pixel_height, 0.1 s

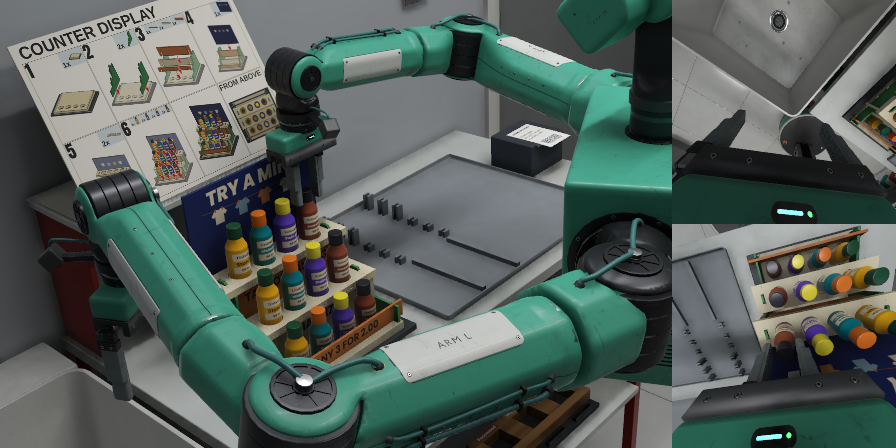R -105 704 1460, 0 100 1, -72 0 -69, 34. L -284 680 979, 0 100 0, 32 0 95, 110. Base. Camera 939, -4 46 89, 100 8 0

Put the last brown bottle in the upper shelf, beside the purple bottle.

R305187243 L147359259 B500500500
